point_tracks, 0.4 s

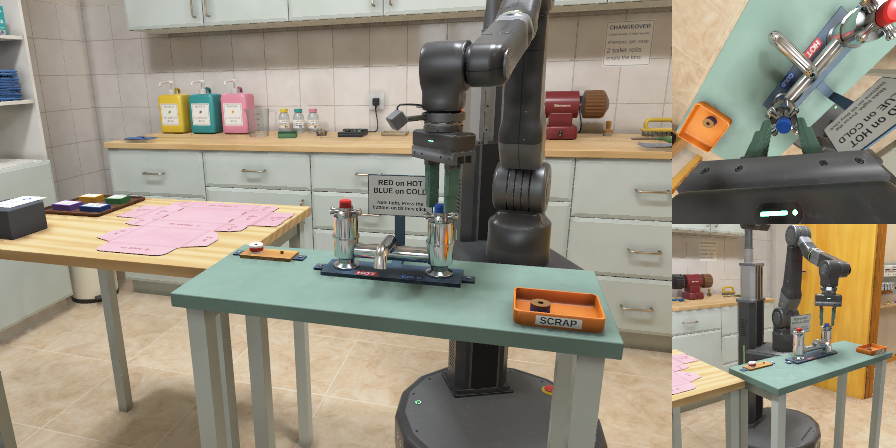R 179 -36 913, 3 96 28, -46 -23 86, 37. Camera 1175, -3 -96 -27
0: (442.1, 130.4, 0.879)
1: (450.8, 205.0, 0.888)
2: (429.8, 198.3, 0.937)

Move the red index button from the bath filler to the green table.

0: (431.9, 115.8, 0.878)
1: (440.7, 190.6, 0.887)
2: (420.2, 184.7, 0.936)
